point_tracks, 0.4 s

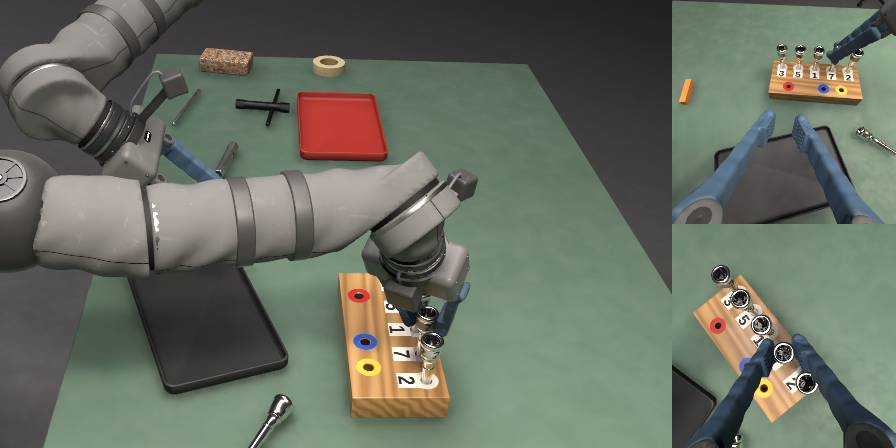R 105 105 970, 18 49 85, 89 29 -35, 21. L -121 -12 1002, 72 50 48, 4 66 -75, 23. Camera 708, 6 -83 -55
0: (416.6, 268.1, 0.867)
1: (409.7, 308.8, 0.977)
2: (443.2, 320.6, 0.963)
10: (148.4, 158.4, 0.944)
11: (231.3, 225.0, 0.986)
12: (233.1, 201.2, 1.018)

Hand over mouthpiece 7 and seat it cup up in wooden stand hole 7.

0: (415.9, 272.0, 0.869)
1: (403.6, 310.1, 0.981)
2: (448.5, 326.0, 0.962)
10: (148.4, 158.7, 0.944)
11: (231.3, 225.3, 0.986)
12: (233.1, 201.4, 1.018)
